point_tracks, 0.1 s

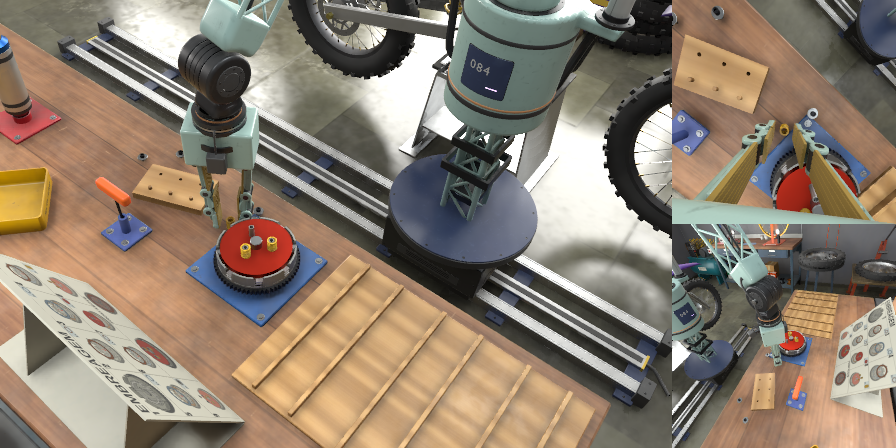R -207 -18 1234, -6 66 75, 100 8 1, 36. Base. Camera 960, 6 -66 -75
0: (224.5, 169.4, 1.145)
1: (214.5, 212.8, 1.234)
2: (243.3, 215.1, 1.234)
base: (0.000, 0.000, 0.000)

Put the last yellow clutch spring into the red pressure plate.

0: (224.6, 169.3, 1.145)
1: (220.2, 213.3, 1.234)
2: (237.7, 214.7, 1.234)
